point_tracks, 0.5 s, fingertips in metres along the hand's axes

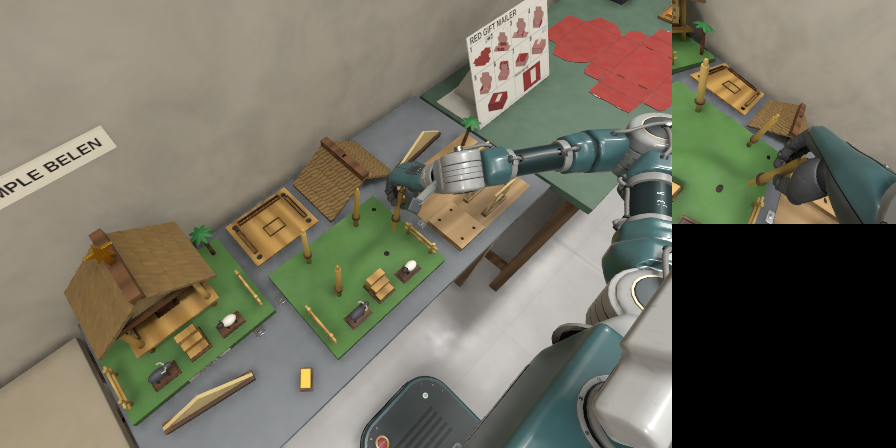R 150 -52 857, 2 51 86, -66 -64 40, 5, tips 15 36 124, 24 56 125, 6 56 125, -10 40 57, -21 38 54. Base. Camera 897, -2 -51 -86
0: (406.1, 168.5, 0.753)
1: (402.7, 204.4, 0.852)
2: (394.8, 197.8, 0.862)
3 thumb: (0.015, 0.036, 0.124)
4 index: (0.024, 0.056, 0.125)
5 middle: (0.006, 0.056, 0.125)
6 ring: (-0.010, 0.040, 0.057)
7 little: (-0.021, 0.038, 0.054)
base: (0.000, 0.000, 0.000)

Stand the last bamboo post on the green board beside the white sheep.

0: (397.4, 196.2, 0.749)
1: (394.3, 228.5, 0.848)
2: (388.1, 223.0, 0.856)
3 thumb: (0.016, 0.046, 0.121)
4 index: (0.023, 0.051, 0.123)
5 middle: (0.006, 0.051, 0.123)
6 ring: (-0.010, 0.041, 0.057)
7 little: (-0.020, 0.039, 0.053)
